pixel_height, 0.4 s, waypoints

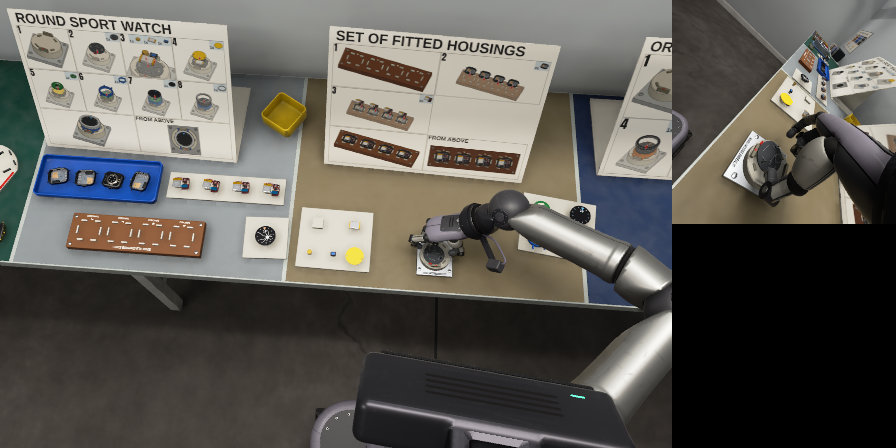R 180 1119 380, -3 99 -13, -98 0 22, 33, tips 13 8 92, 13 71 92, 5 37 62, -8 34 55. Base. Camera 1165, -1 93 36, 100 1 0

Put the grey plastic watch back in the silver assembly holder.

R432254024500500500501t500500500i500500500m500500500r500500500 B500500500
